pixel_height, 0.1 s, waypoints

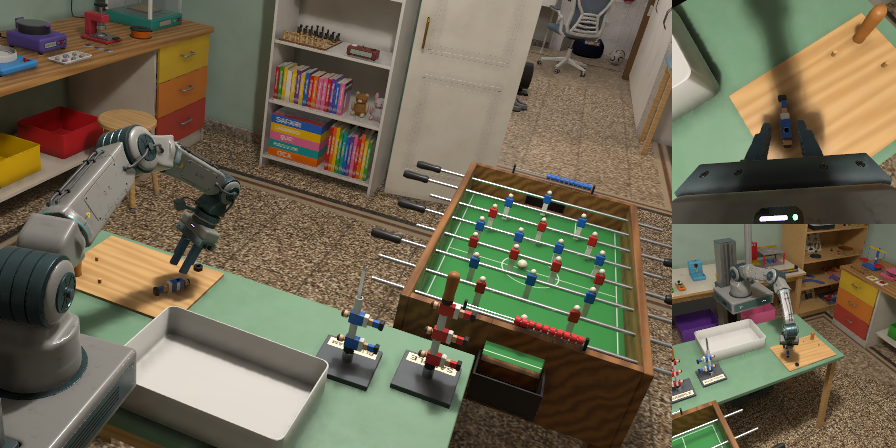R -260 928 1446, -37 87 -32, -65 0 76, 37. Base. Camera 1011, 7 46 88, 99 -15 0

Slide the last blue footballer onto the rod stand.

R179270063500499501500 B501500500
